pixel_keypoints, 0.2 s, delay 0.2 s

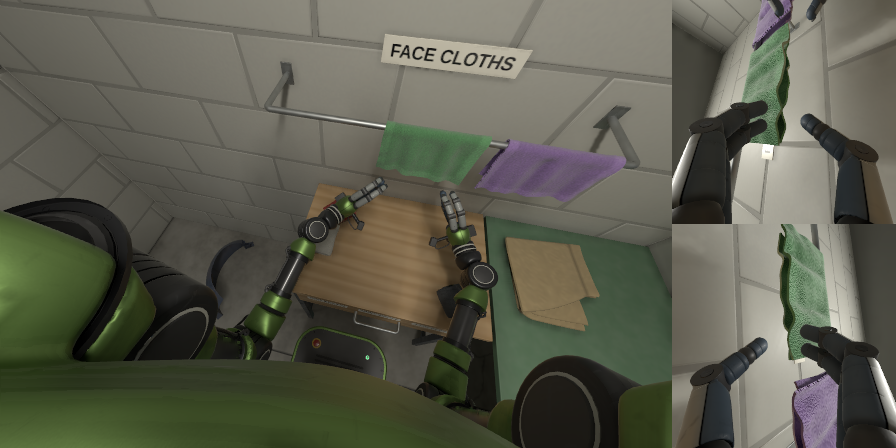R 311 -76 671, -37 -92 -16, -17 24 -96, 36, tips 0 -27 145, 12 26 146, -12 26 146. L 126 -114 687, 81 -52 -27, 17 -24 96, 36, tips 0 27 145, 12 -26 146, -12 -26 146. Base. Head 14 60. Camera 1637, 0 -50 -87

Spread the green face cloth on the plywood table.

R625499478611437470617444457t500500500i500500500m500500500 L511455472545418467546422454t500500500i500500500m500500500 B500500500
